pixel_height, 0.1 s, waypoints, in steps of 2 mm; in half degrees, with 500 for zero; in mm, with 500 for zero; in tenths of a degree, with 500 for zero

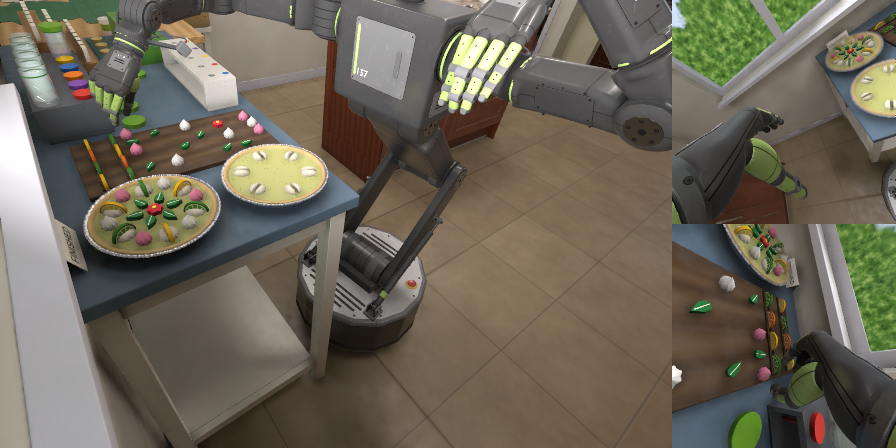R -455 413 769, -33 94 2, -7 0 -100, 20, tips 15 22 124, 15 71 125, 6 44 74, -10 40 66, -21 39 60. L 209 194 516, 0 100 0, 69 0 72, 96, tips 15 12 123, 21 -106 124, 4 -106 125, -13 -107 122, -28 -104 102. Base. Camera 1339, 5 68 74, 100 -8 0

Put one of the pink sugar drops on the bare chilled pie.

R124127449501499499501t500500500i500500500m500500500r500500501l501500499 L469088573 B500500500
